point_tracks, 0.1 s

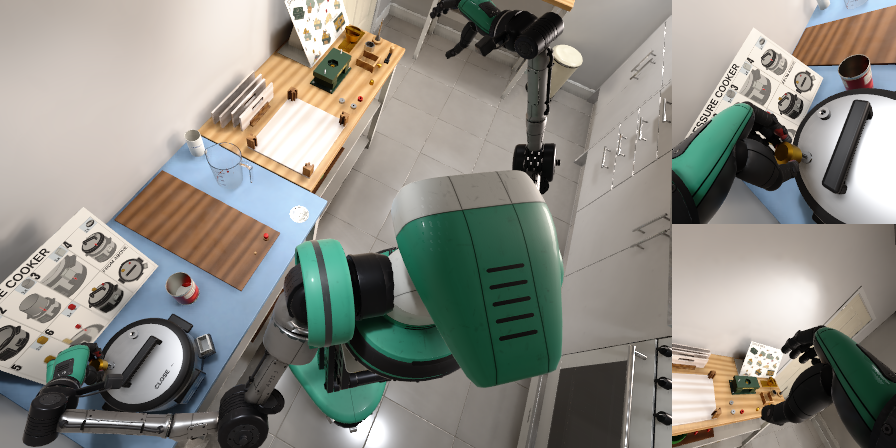R 244 -432 799, -37 -1 93, -38 -91 -16, 77, tips 15 1 124, 21 92 126, 4 93 125, -13 93 121, -27 93 108. L -549 324 812, -13 44 89, 42 84 -36, 23, tips 16 -27 124, 21 -65 125, 3 -65 125, -12 -60 121, -28 -62 109. Base. Camera 1986, 13 -45 -88
0: (482.9, 2.0, 0.687)
1: (449.6, 53.3, 0.807)
2: (435.7, 10.6, 0.791)
3: (0.015, 0.001, 0.124)
4: (0.021, 0.092, 0.126)
5: (0.004, 0.093, 0.125)
6: (-0.013, 0.093, 0.121)
7: (-0.027, 0.093, 0.108)
10: (68.7, 358.5, 0.706)
11: (98.3, 373.0, 0.805)
12: (95.0, 354.9, 0.820)
13: (0.016, -0.027, 0.124)
14: (0.021, -0.065, 0.125)
15: (0.003, -0.065, 0.125)
16: (-0.012, -0.060, 0.121)
17: (-0.028, -0.062, 0.109)
base: (0.000, 0.000, 0.000)

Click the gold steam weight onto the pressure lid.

0: (482.8, 2.0, 0.687)
1: (449.5, 53.1, 0.807)
2: (435.7, 10.7, 0.791)
4: (0.021, 0.092, 0.125)
6: (-0.013, 0.092, 0.122)
7: (-0.028, 0.094, 0.108)
10: (74.3, 358.0, 0.717)
11: (101.9, 369.4, 0.819)
12: (99.7, 357.9, 0.828)
13: (0.016, -0.049, 0.117)
14: (0.021, -0.053, 0.121)
15: (0.004, -0.058, 0.123)
17: (-0.027, -0.062, 0.109)
